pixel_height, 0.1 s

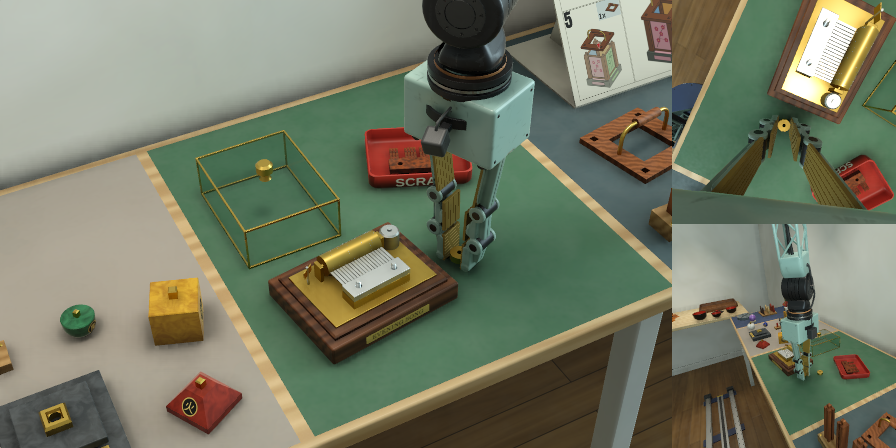R 120 834 917, 0 100 0, -76 0 65, 22. Camera 862, -2 66 75, 100 4 0

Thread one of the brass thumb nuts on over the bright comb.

R459240033500498500478
